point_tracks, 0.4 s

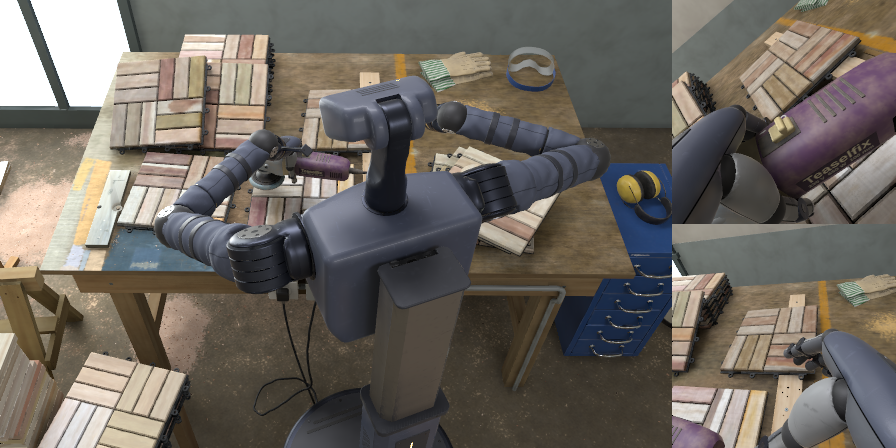R 147 -252 1694, -68 39 62, 20 -72 67, 96, tips 15 -10 124, 21 103 125, 4 104 125, -13 104 121, -28 99 105. L -107 -152 1791, 14 61 78, -27 78 -57, 43, tips 18 -10 126, 19 -71 124, 4 -64 125, -13 -68 122, -28 -77 109. Base. Camera 1380, 1 -66 -75
0: (427.5, 101.7, 1.619)
1: (388.6, 139.5, 1.655)
2: (395.0, 111.7, 1.733)
3: (0.015, -0.010, 0.124)
4: (0.021, 0.103, 0.125)
5: (0.004, 0.104, 0.125)
6: (-0.013, 0.104, 0.121)
7: (-0.028, 0.099, 0.105)
10: (287.4, 135.8, 1.697)
11: (292.5, 175.8, 1.773)
12: (299.4, 158.9, 1.809)
13: (0.018, -0.010, 0.126)
14: (0.019, -0.071, 0.124)
15: (0.004, -0.064, 0.125)
16: (-0.013, -0.068, 0.122)
17: (-0.028, -0.077, 0.109)
base: (0.000, 0.000, 0.000)

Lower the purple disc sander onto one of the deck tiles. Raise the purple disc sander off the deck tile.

0: (407.2, 129.2, 1.638)
1: (371.0, 167.0, 1.681)
2: (380.9, 139.2, 1.758)
7: (-0.027, 0.103, 0.104)
10: (299.6, 145.1, 1.720)
11: (304.5, 182.4, 1.799)
12: (309.5, 169.5, 1.827)
13: (0.017, -0.036, 0.124)
14: (0.019, -0.060, 0.122)
15: (0.004, -0.057, 0.122)
16: (-0.012, -0.063, 0.121)
17: (-0.028, -0.074, 0.109)
